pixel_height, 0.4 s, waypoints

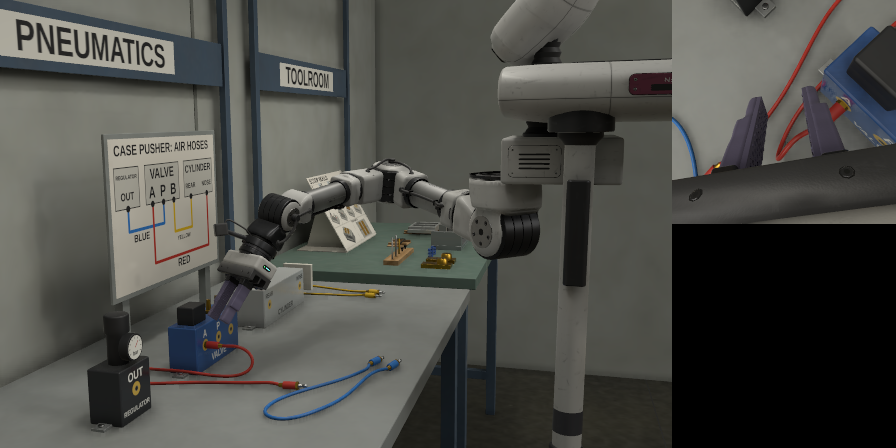R -216 348 1295, -47 78 -41, -65 1 76, 31. Base. Camera 468, 0 14 99, 100 1 0

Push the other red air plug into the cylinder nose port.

R220311127500465501500
